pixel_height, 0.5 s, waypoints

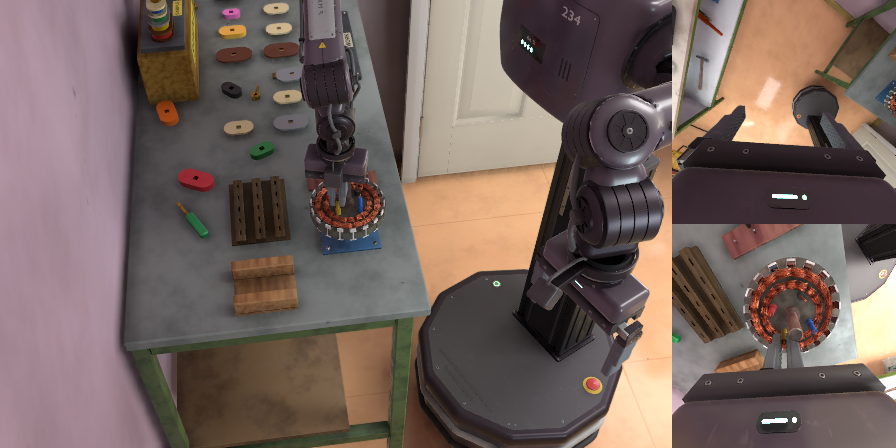R -26 1145 1032, 0 100 0, 99 0 -16, 7. L 259 801 513, 0 100 0, -53 0 85, 110. Base. Camera 1269, -2 76 65, 100 3 0

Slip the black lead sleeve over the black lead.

R336197128500500500515 L574326468 B500500500
